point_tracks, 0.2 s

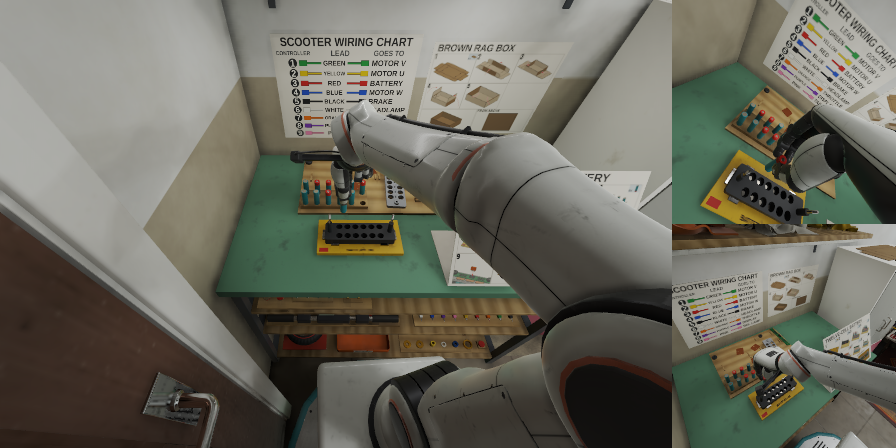R 21 -79 715, 0 66 75, 1 -75 66, 8, tips 22 51 176, 33 80 178, 9 81 178, -14 60 80, -31 60 72. Base. Camera 635, 0 -66 -75
0: (343.6, 156.3, 0.624)
1: (342.8, 197.4, 0.706)
2: (342.6, 190.4, 0.724)
3: (0.022, 0.051, 0.176)
4: (0.033, 0.080, 0.178)
5: (0.009, 0.081, 0.178)
6: (-0.014, 0.060, 0.080)
7: (-0.031, 0.060, 0.072)
base: (0.000, 0.000, 0.000)

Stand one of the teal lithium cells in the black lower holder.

0: (339.2, 159.6, 0.615)
1: (338.9, 200.4, 0.697)
2: (338.8, 195.3, 0.710)
3: (0.021, 0.059, 0.174)
4: (0.033, 0.076, 0.177)
5: (0.009, 0.077, 0.176)
6: (-0.014, 0.061, 0.079)
7: (-0.030, 0.059, 0.072)
